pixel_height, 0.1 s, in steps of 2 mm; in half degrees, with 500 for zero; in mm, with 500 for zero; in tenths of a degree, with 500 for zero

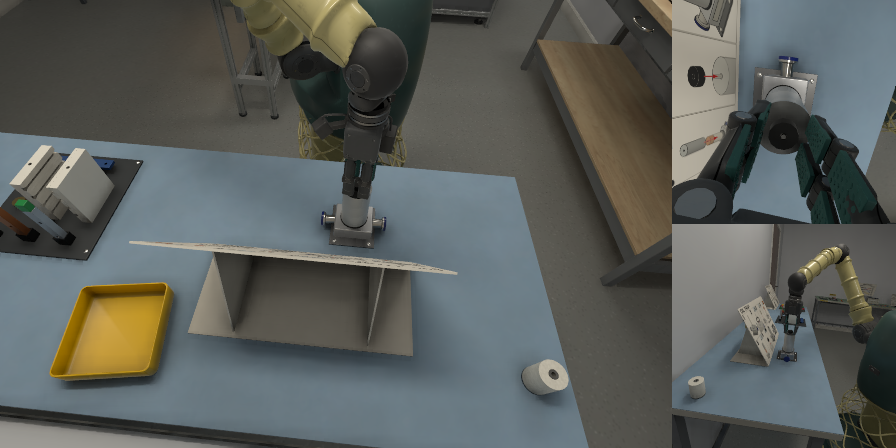R 57 483 427, 0 100 1, 26 0 96, 37. Base. Camera 1504, 2 83 56, 100 -3 0

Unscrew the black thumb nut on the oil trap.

R358178511499532501500 B500500500
